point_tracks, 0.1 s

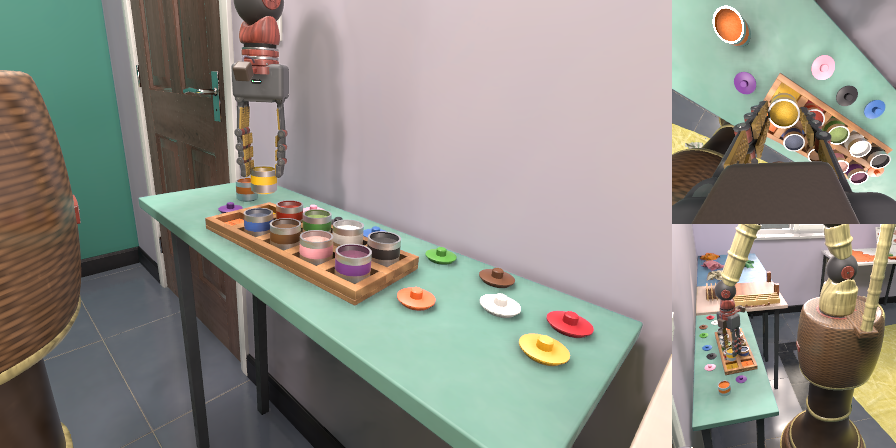R -139 -113 745, -4 94 35, 99 8 -11, 49. Camera 275, 4 -94 -35
0: (260.3, 98.1, 0.703)
1: (244.9, 162.9, 0.749)
2: (279.8, 165.1, 0.741)

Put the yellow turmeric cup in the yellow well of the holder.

0: (260.5, 101.8, 0.705)
1: (246.0, 166.2, 0.751)
2: (279.1, 168.4, 0.744)
